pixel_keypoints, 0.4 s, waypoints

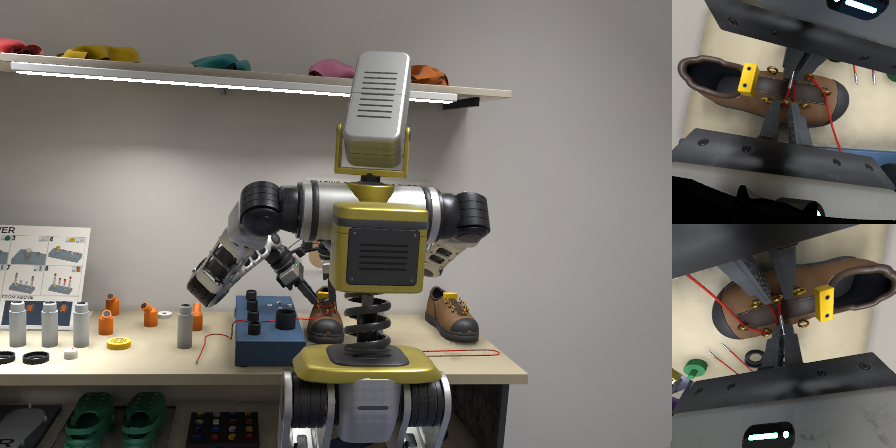R -11 206 1793, 4 95 30, -3 -30 95, 4. L -67 211 1796, 59 76 26, 3 30 -95, 13. Base. Camera 554, 6 -99 -13

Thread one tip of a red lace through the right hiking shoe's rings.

R505544502498604503498601499 L462554499484608500484601500 B500500500
